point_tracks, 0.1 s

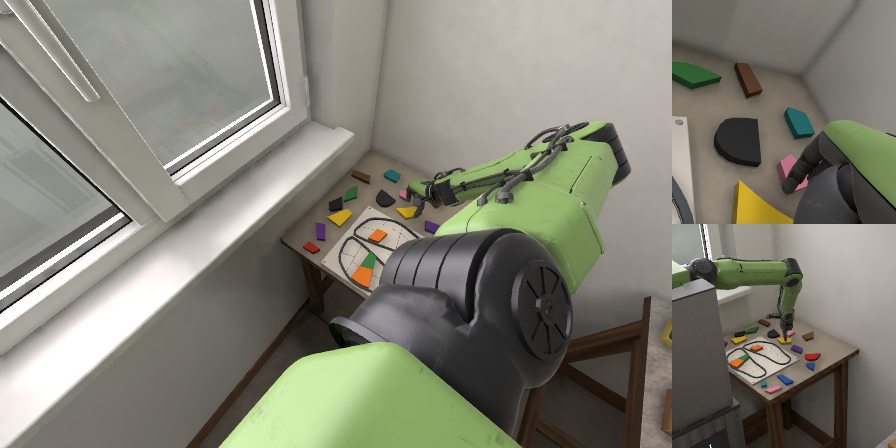R 251 -58 881, 0 56 83, -19 -81 55, 33, tips 14 14 124, 15 79 125, 7 43 74, -10 40 66. Base. Head -49 55. Camera 739, 0 -57 -82
0: (421.2, 179.9, 0.782)
1: (414.3, 211.7, 0.866)
2: (408.6, 199.2, 0.895)
3: (0.014, 0.014, 0.124)
4: (0.015, 0.079, 0.125)
5: (0.007, 0.043, 0.074)
6: (-0.010, 0.040, 0.066)
base: (0.000, 0.000, 0.000)
head: (-0.851, 0.968)

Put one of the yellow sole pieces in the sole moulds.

0: (419.9, 182.8, 0.793)
1: (413.3, 213.9, 0.878)
2: (407.7, 201.5, 0.907)
3: (0.015, 0.014, 0.124)
5: (0.007, 0.044, 0.074)
